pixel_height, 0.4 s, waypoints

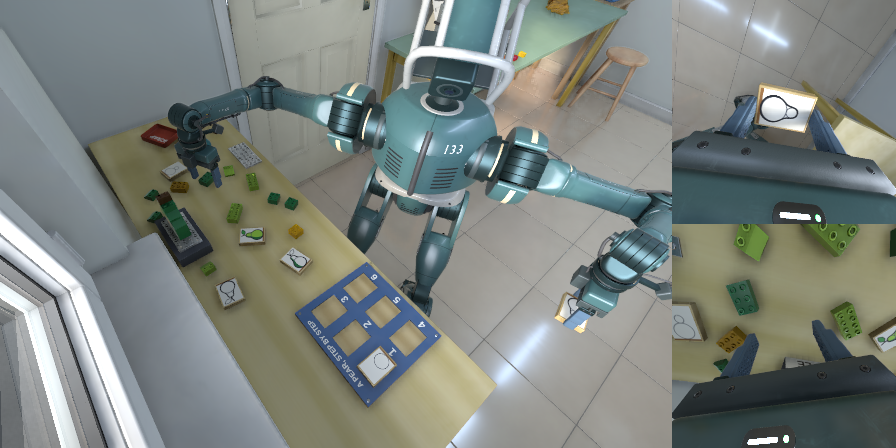R -359 721 743, 1 100 -2, 91 -2 -41, 76. L 549 656 312, 6 100 -5, -61 0 -79, 72. Base. Camera 798, 4 78 63, 100 -5 0

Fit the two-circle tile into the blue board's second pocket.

R171160064500528501500 L575308142500500500491 B500500500
